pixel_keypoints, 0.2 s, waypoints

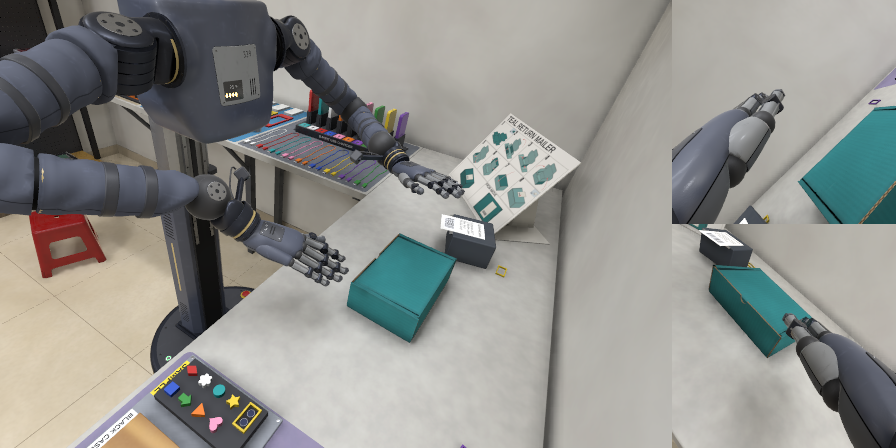R -84 90 687, 8 73 68, 99 1 -14, 28, tips 55 104 75, 27 143 97, 5 151 106, -18 142 101, -40 123 85. L 201 -28 815, 23 97 -2, -45 13 88, 30, tips 55 -104 74, 27 -143 97, 5 -154 102, -17 -144 97, -40 -123 85. Base. Camera 1414, 12 -82 -56

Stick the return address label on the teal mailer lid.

R445501500445566500468567500t499500500m500503495r500503496l500499501 L558369584570437550580425561t501500499i500501501r500500500l499501501 B501500500
